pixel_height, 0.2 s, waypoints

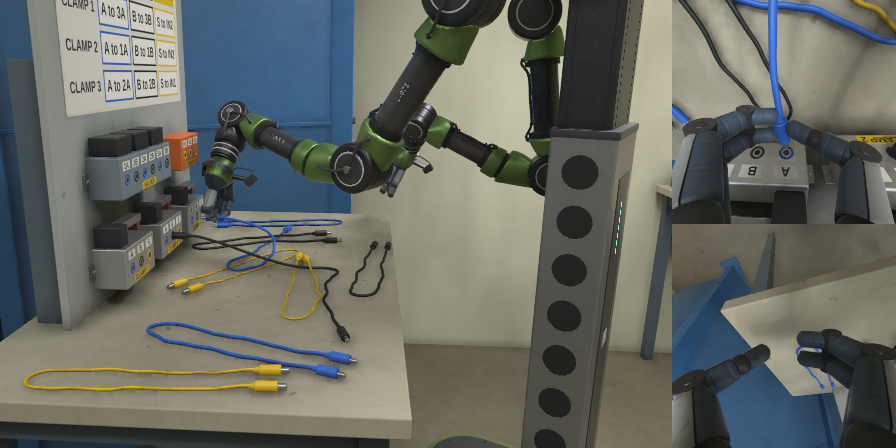R 145 324 1617, -38 92 8, -22 0 -97, 26, tips 0 -22 129, 12 21 131, -12 21 131. L -277 335 1337, -16 98 9, -23 5 -97, 6, tips 0 10 127, 12 -13 130, -12 -13 132. Base. Camera 405, 0 25 97, 100 -1 0

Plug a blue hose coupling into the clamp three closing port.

R386193081500500500501t500500500i500501500m500501500 L211223062500500500494t500494497i500506497m500509496 B500500500
